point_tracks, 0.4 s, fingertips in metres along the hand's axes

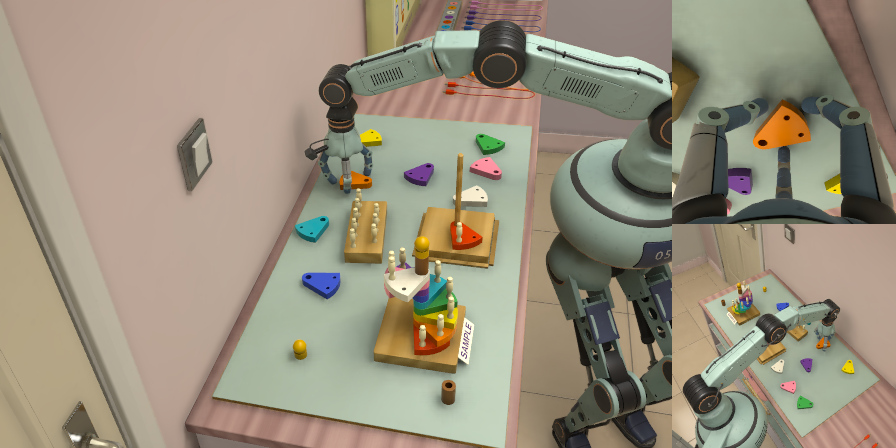R 23 -103 1669, 7 79 62, -11 -61 79, 67, tips 0 -29 146, 27 16 146, -55 32 146. Base. Camera 978, -7 -78 -62
0: (341.5, 136.9, 1.596)
1: (346.9, 190.4, 1.635)
2: (342.6, 170.2, 1.704)
3 thumb: (0.000, -0.029, 0.146)
4 index: (0.027, 0.016, 0.146)
5 middle: (-0.055, 0.032, 0.146)
base: (0.000, 0.000, 0.000)

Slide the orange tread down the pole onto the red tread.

0: (341.6, 136.8, 1.596)
1: (346.6, 188.7, 1.641)
2: (343.0, 171.7, 1.698)
3 thumb: (0.000, -0.022, 0.146)
4 index: (0.022, 0.013, 0.146)
5 middle: (-0.046, 0.027, 0.146)
